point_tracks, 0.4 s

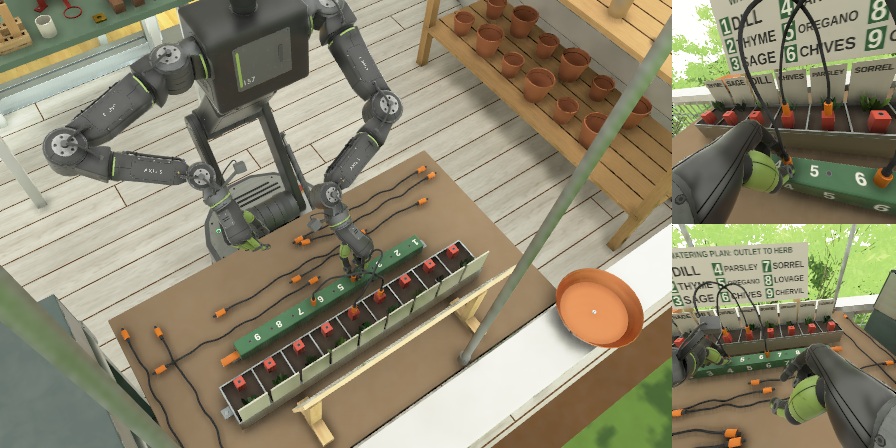R -177 36 1450, 59 35 73, 15 84 -52, 15, tips 15 26 125, 15 68 125, 7 43 74, -10 40 66, -21 40 59. L 44 131 1510, -10 85 52, -91 -29 30, 0, tips 17 -39 123, 15 -61 126, 6 -45 62, -10 -42 56, -22 -41 51. Base. Camera 2206, 3 -53 -85
0: (229.8, 220.5, 1.362)
1: (263.7, 231.6, 1.459)
2: (264.9, 243.5, 1.440)
3: (0.015, 0.026, 0.125)
4: (0.015, 0.068, 0.125)
5: (0.007, 0.043, 0.074)
6: (-0.010, 0.040, 0.066)
7: (-0.021, 0.040, 0.059)
10: (357.5, 235.0, 1.447)
11: (348.5, 272.2, 1.513)
12: (355.5, 274.7, 1.507)
13: (0.017, -0.039, 0.123)
14: (0.015, -0.061, 0.126)
15: (0.006, -0.045, 0.062)
16: (-0.010, -0.042, 0.056)
17: (-0.022, -0.041, 0.051)
base: (0.000, 0.000, 0.000)

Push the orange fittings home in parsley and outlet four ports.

0: (229.9, 220.8, 1.362)
1: (263.8, 231.9, 1.458)
2: (265.1, 243.6, 1.440)
4: (0.015, 0.068, 0.126)
6: (-0.010, 0.041, 0.066)
10: (357.3, 235.5, 1.449)
11: (346.1, 271.8, 1.517)
12: (357.3, 275.8, 1.508)
13: (0.016, -0.027, 0.123)
14: (0.015, -0.071, 0.125)
15: (0.006, -0.045, 0.064)
16: (-0.010, -0.040, 0.059)
17: (-0.022, -0.040, 0.054)
